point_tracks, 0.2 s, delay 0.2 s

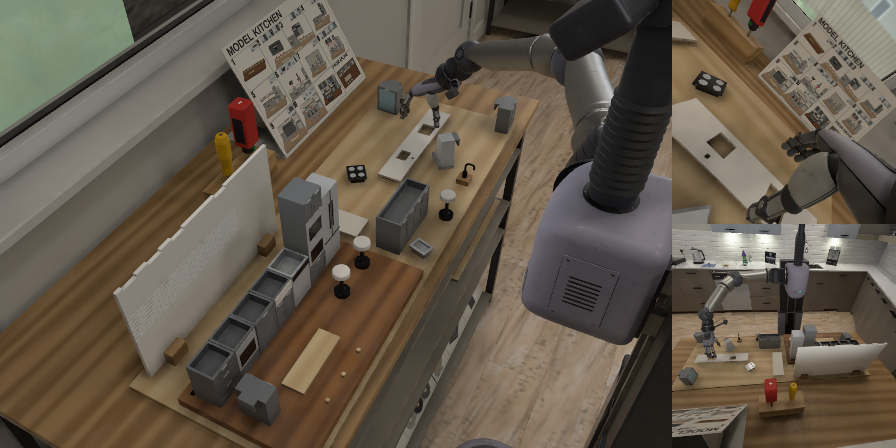R 202 -254 1563, -1 78 62, -87 -32 38, 74, tips 13 -4 105, 18 82 105, 4 82 106, -10 83 102. Base. Camera 993, -4 -72 -69
0: (424.0, 71.5, 1.488)
1: (437.0, 122.8, 1.545)
2: (401.4, 112.8, 1.581)
3: (0.013, -0.004, 0.105)
4: (0.018, 0.082, 0.105)
5: (0.004, 0.082, 0.106)
6: (-0.010, 0.083, 0.102)
base: (0.000, 0.000, 0.000)

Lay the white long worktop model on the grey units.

0: (423.5, 77.2, 1.497)
1: (436.4, 127.9, 1.554)
2: (401.0, 117.8, 1.590)
5: (0.004, 0.083, 0.106)
